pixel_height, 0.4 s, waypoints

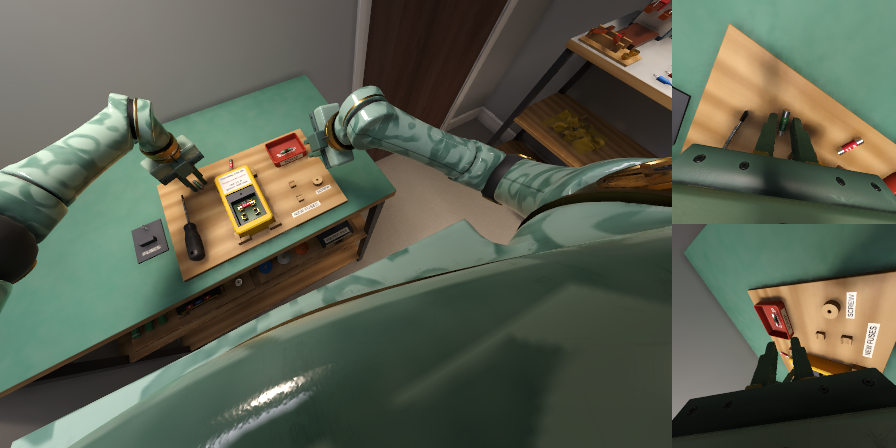R -58 412 383, -52 74 42, 30 62 -72, 20. L -378 512 348, 0 100 0, 64 0 76, 20. Camera 536, 0 91 41, 100 0 0

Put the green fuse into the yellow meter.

R311146123500500500500 L196182024500500501480
